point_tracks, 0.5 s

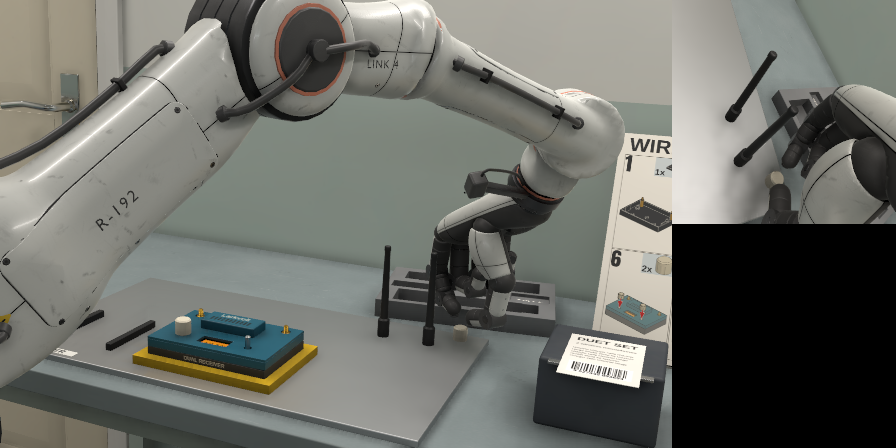R 163 124 1053, -5 97 23, -45 -22 87, 9, tips 25 45 155, 25 89 156, 9 62 105, -14 57 94, -30 55 85. Base. Camera 396, 4 -97 -24
0: (472.2, 229.1, 1.026)
1: (471.2, 325.2, 1.040)
2: (457.6, 317.7, 1.066)
3: (0.025, 0.045, 0.155)
4: (0.025, 0.089, 0.156)
5: (0.009, 0.062, 0.105)
6: (-0.014, 0.057, 0.094)
7: (-0.030, 0.055, 0.085)
base: (0.000, 0.000, 0.000)

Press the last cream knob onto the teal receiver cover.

0: (469.6, 233.1, 1.030)
1: (468.6, 328.7, 1.044)
2: (455.2, 321.2, 1.069)
3: (0.025, 0.044, 0.155)
7: (-0.029, 0.055, 0.085)
